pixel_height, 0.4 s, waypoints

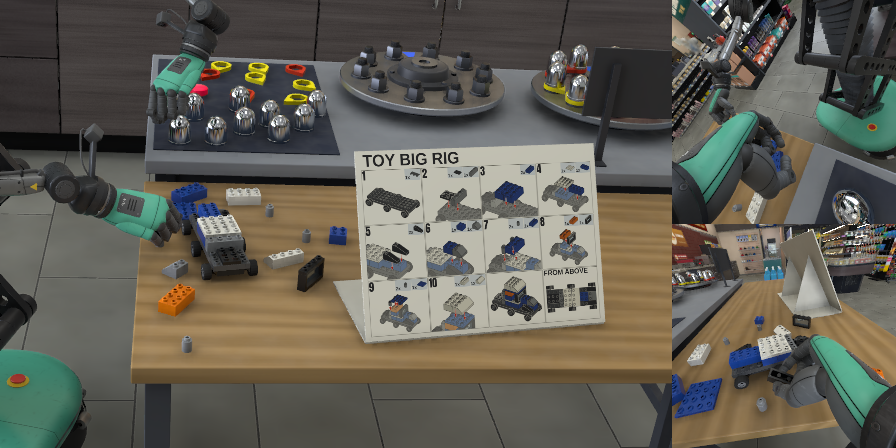R -215 908 1708, 28 73 62, 95 -13 -28, 3, tips 15 34 124, 16 61 125, 7 44 67, -10 41 60, -21 40 54. L -255 848 2020, -1 100 1, 52 -1 85, 5, tips 18 -32 106, 18 -61 108, 7 -43 74, -10 -41 66, -22 -39 60. Base. Camera 969, 4 46 89, 100 -8 0

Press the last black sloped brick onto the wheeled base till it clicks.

R179223088455486479497t501505499i501495499m500500499r500500500l500500500 L167122121500500500499t500500500i500501500m500500500r500500499l500500500 B500500500
